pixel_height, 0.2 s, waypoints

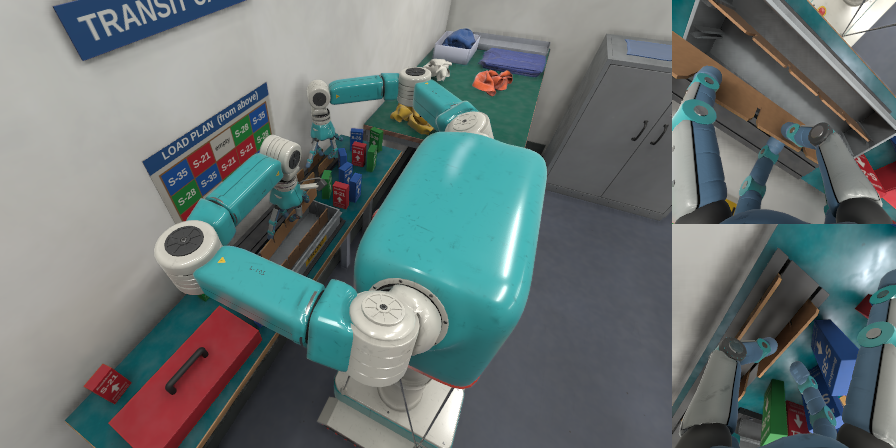R -48 670 972, 6 100 -3, 81 -7 -58, 22, tips 0 -18 123, 95 0 110, 0 18 123, -95 0 110. L -134 621 616, -4 99 10, 83 9 -55, 0, tips 0 6 122, 75 0 122, 0 -6 122, -76 0 122. Base. Camera 744, -1 73 69, 100 2 0

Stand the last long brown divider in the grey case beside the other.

R324153074500500500499t500501500i502500498m500501500r498500498 L289219112499501499501t500490494i500500500m500515491r500500500 B500500500
